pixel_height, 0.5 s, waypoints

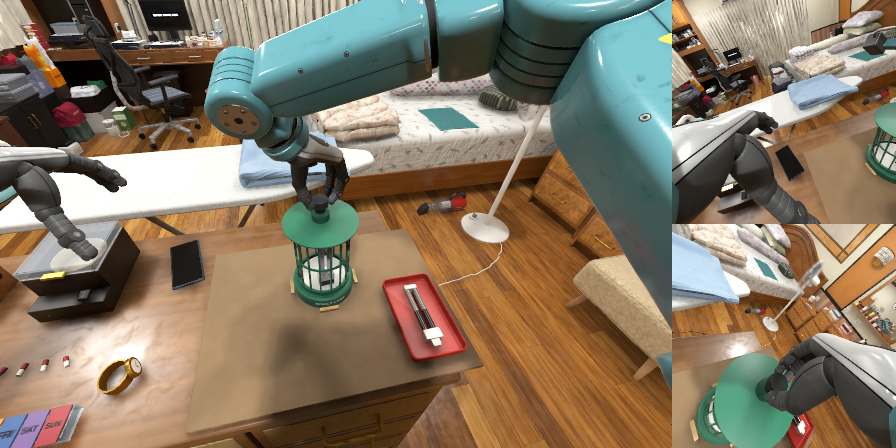R -29 285 385, 0 100 0, 77 0 64, 24, tips 16 27 124, 24 67 125, 6 65 124. L -304 235 280, 37 92 14, 34 0 -94, 96, tips 14 27 114, 21 -121 115, 4 -122 116. Base. Head -17 42. Camera 537, 0 67 75, 100 0 0

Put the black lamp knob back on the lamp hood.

R319199250500524499485t502515496i499493498m501494497 L108215302500500500499t501500500i500501500m500500500 E500500
